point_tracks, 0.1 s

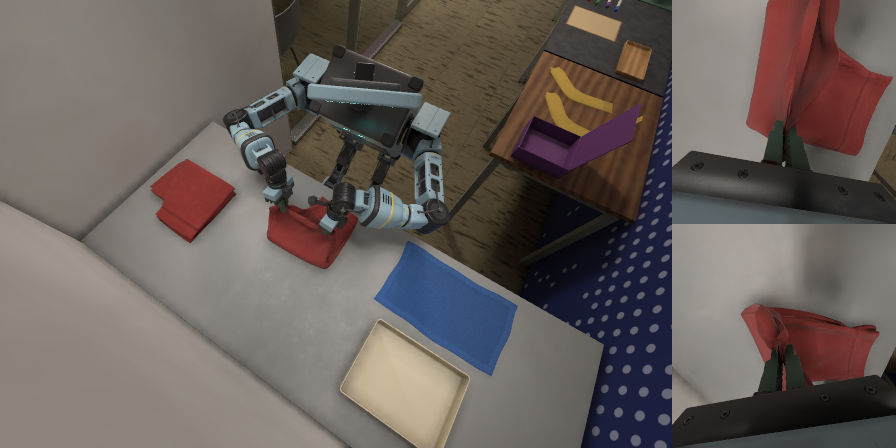R -189 -60 1115, 6 64 77, 48 -69 54, 6. L -34 22 1075, -28 48 83, 49 -68 55, 6. Base. Camera 1907, 4 -43 -90
0: (276.7, 182.5, 1.023)
1: (281.4, 209.1, 1.108)
2: (285.5, 204.4, 1.122)
10: (334.7, 212.0, 0.975)
11: (327.1, 226.6, 1.082)
12: (323.4, 231.6, 1.068)
base: (0.000, 0.000, 0.000)

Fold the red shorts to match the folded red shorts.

0: (280.2, 180.1, 1.037)
1: (284.1, 207.1, 1.119)
2: (288.0, 202.7, 1.134)
10: (337.4, 209.5, 0.987)
11: (329.1, 225.1, 1.092)
12: (325.6, 229.8, 1.078)
